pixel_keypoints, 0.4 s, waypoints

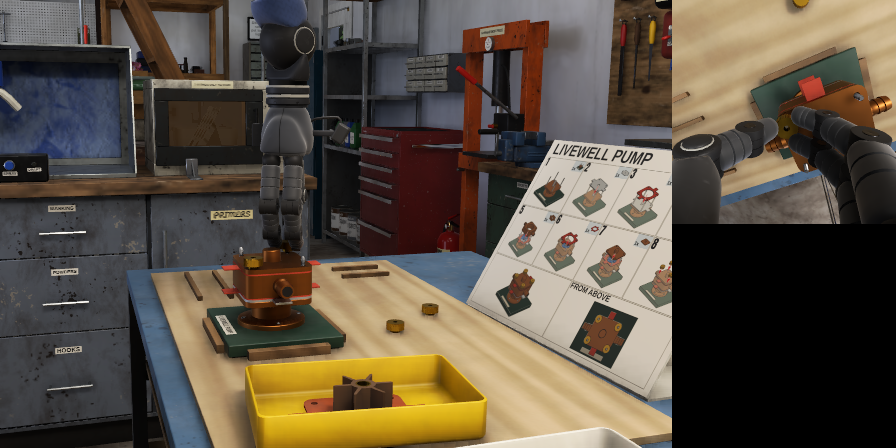R -68 13 1101, -1 99 17, -14 17 -98, 11, tips 0 -17 175, 15 17 178, -15 16 178. Base. Camera 331, 1 -99 -16

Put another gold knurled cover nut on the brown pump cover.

R452388498458514490446516507t500503500i500499500m500498500 B500500500
